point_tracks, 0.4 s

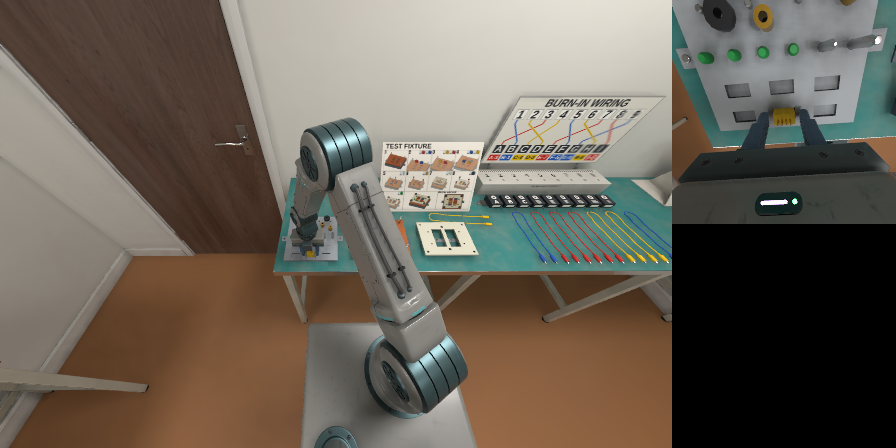R -99 109 864, -1 63 78, 100 0 1, 43. Base. Camera 1571, 0 -63 -78
0: (306.4, 232.6, 0.771)
1: (301.2, 251.2, 0.864)
2: (317.5, 251.2, 0.865)
base: (0.000, 0.000, 0.000)

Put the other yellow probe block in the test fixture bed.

0: (306.7, 232.6, 0.771)
1: (304.4, 251.2, 0.864)
2: (314.7, 251.2, 0.865)
